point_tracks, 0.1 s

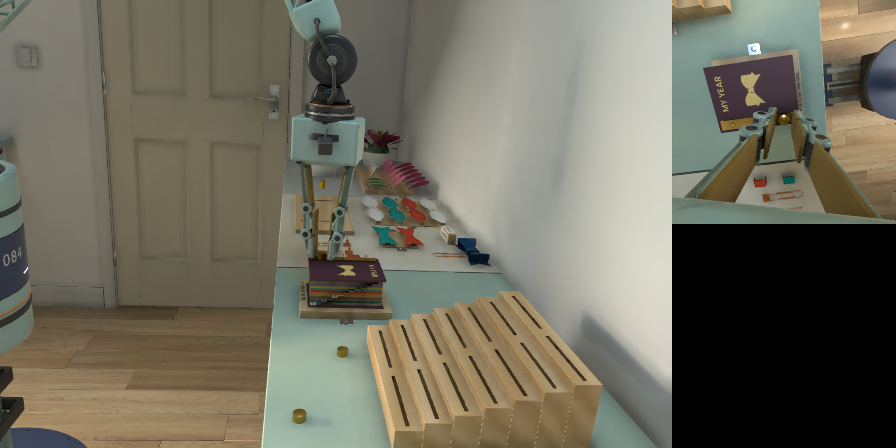R -25 39 1095, -6 95 30, -98 -12 18, 25. Base. Camera 466, 6 -95 -30
0: (325.1, 182.1, 1.059)
1: (333.4, 245.2, 1.091)
2: (310.3, 242.3, 1.099)
base: (0.000, 0.000, 0.000)

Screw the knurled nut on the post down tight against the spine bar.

0: (325.1, 182.1, 1.059)
1: (333.5, 243.9, 1.099)
2: (310.0, 243.8, 1.091)
